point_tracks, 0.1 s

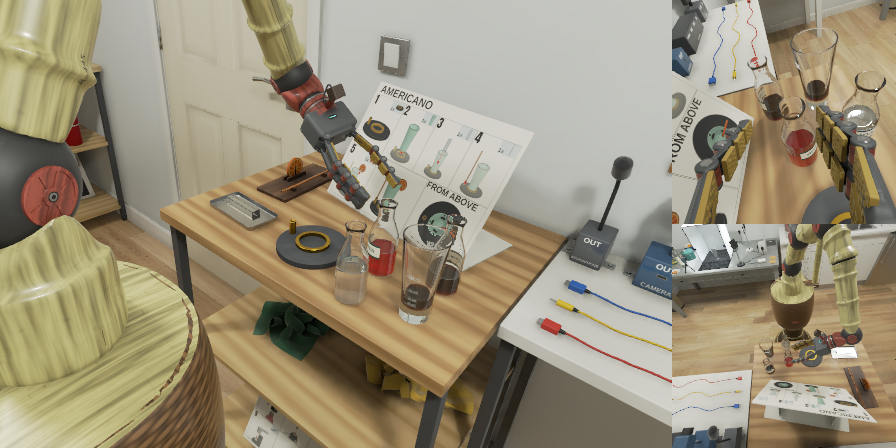R 72 -69 865, 57 79 -20, -76 42 -50, 72. Base. Camera 535, 6 -86 -50
0: (336.7, 136.2, 0.888)
1: (391.4, 176.2, 0.888)
2: (355.9, 195.3, 0.842)
base: (0.000, 0.000, 0.000)

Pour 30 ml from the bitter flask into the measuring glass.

0: (315.3, 161.0, 0.898)
1: (374.3, 191.6, 0.909)
2: (348.1, 212.9, 0.847)
